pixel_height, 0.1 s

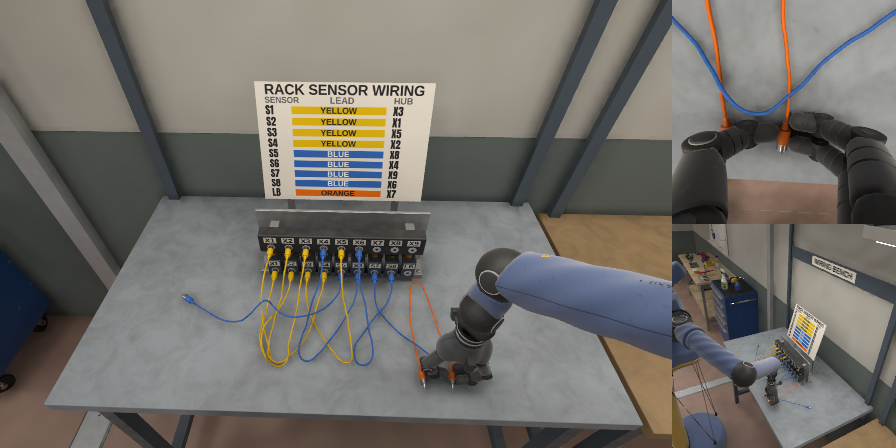R 263 851 369, 0 100 -1, 100 0 -2, 10, tips 0 -17 158, 15 15 160, -15 16 160. Base. Camera 853, 0 70 72, 100 0 0

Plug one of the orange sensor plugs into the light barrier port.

R450374001500500500501t500497500i500496500m500501500 B500500500
